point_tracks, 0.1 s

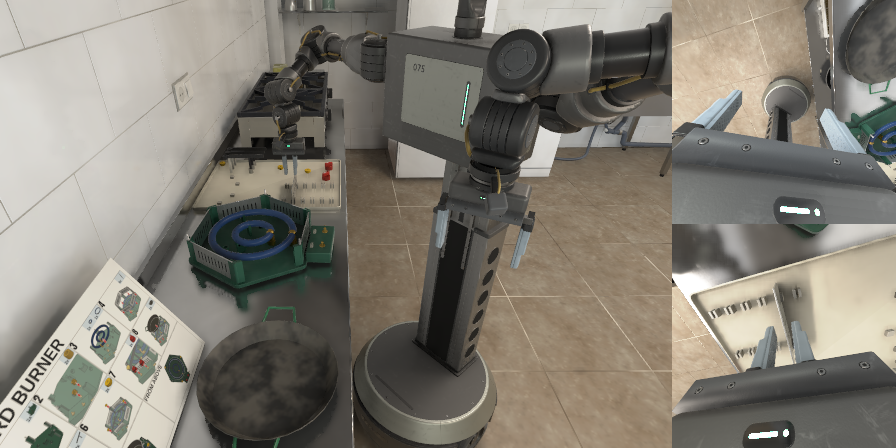R -166 -194 1516, 1 84 54, -100 0 2, 22. L 231 40 679, 1 84 55, -88 -25 40, 110. Base. Camera 790, -1 -84 -54
0: (287.3, 138.7, 1.451)
1: (295.5, 169.9, 1.516)
2: (283.9, 169.9, 1.517)
10: (490.0, 182.4, 0.613)
11: (436.8, 237.3, 0.705)
12: (517.8, 258.9, 0.653)
base: (0.000, 0.000, 0.000)

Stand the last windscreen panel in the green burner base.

0: (288.8, 141.2, 1.465)
1: (296.9, 171.9, 1.530)
2: (285.5, 172.0, 1.531)
10: (489.8, 182.6, 0.613)
11: (436.6, 237.5, 0.705)
12: (517.7, 259.1, 0.653)
